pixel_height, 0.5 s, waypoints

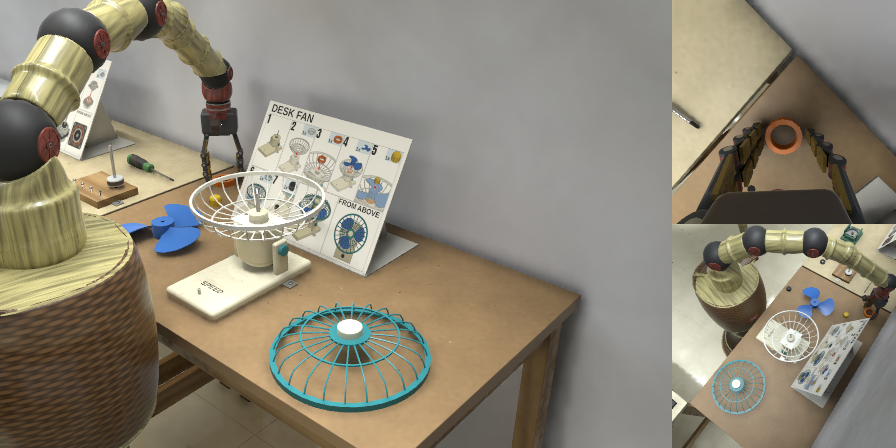R -305 753 1797, 0 100 0, 100 0 7, 69. Camera 779, 0 45 89, 100 0 0

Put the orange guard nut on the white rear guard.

R223173026500500500476
